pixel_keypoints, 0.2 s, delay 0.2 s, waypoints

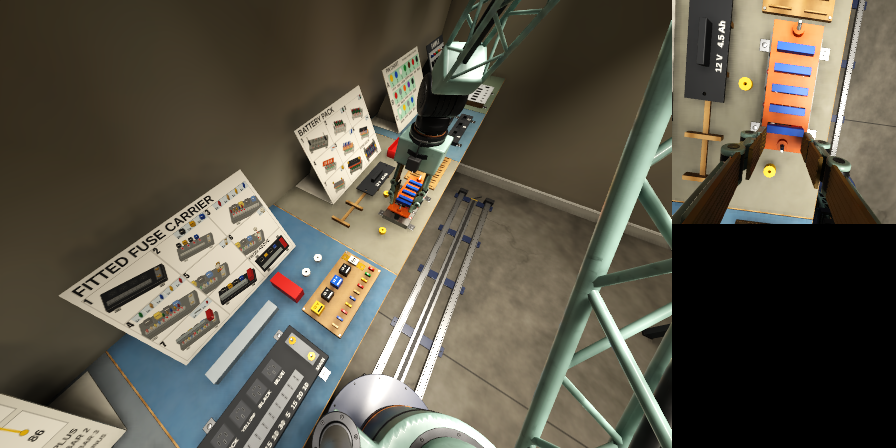R 231 -79 764, -1 60 80, 83 45 -34, 57. Base. Camera 1513, 0 -60 -80

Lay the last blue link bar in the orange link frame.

R575424506557459503575471508 B499500500
